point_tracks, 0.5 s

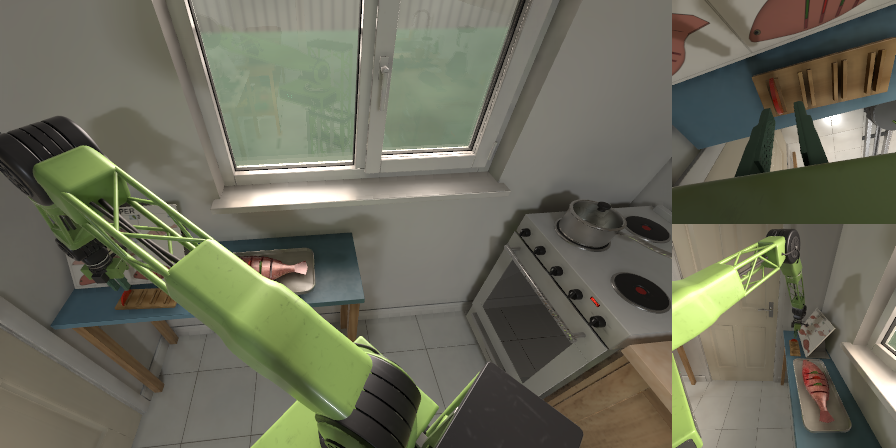R -752 229 1028, 1 73 68, 100 -4 3, 26. Camera 942, 0 -73 -68
0: (103.6, 266.4, 0.946)
1: (115.6, 288.0, 1.027)
2: (128.9, 287.4, 1.028)

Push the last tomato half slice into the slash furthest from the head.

0: (102.2, 270.2, 0.955)
1: (114.0, 291.3, 1.037)
2: (127.2, 290.7, 1.038)
